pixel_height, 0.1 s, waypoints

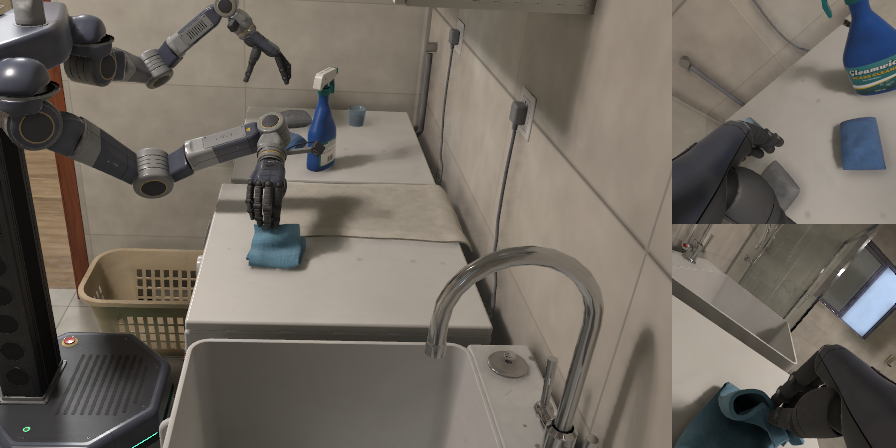R -97 669 1242, 1 88 -48, 0 -48 -88, 1, tips 15 37 126, 21 54 127, 4 53 127, -13 47 122, -28 49 109. L -176 566 1937, 0 100 0, -100 0 -4, 96, tips 15 12 123, 21 -106 124, 4 -106 125, -13 -107 122, -28 -104 102. Camera 744, 2 47 88, 100 -5 0

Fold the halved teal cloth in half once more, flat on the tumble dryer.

R270230087531501499499t500514496i499493498m501493496r500501500l500501500 L266078178500500500500
